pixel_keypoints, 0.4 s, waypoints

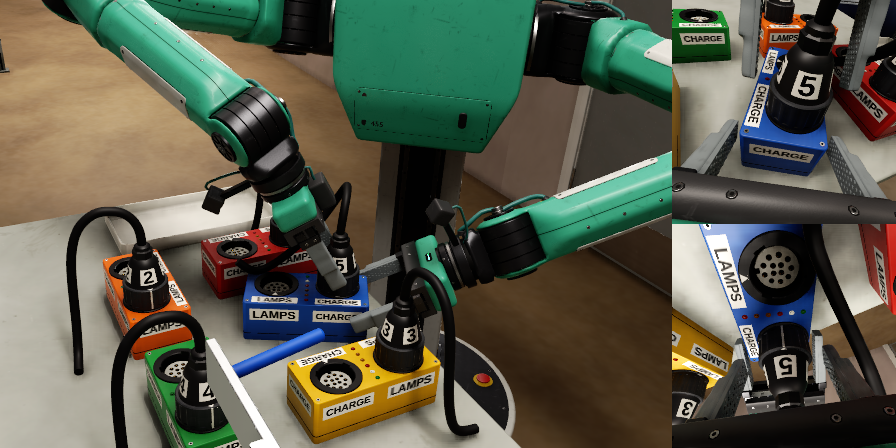R -6 48 906, 44 76 47, -11 -47 87, 76. L 30 100 931, -92 36 17, -2 -47 88, 90. Camera 567, 5 -88 -47

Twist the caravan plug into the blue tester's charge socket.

R435366460 L634514475543532476550599474
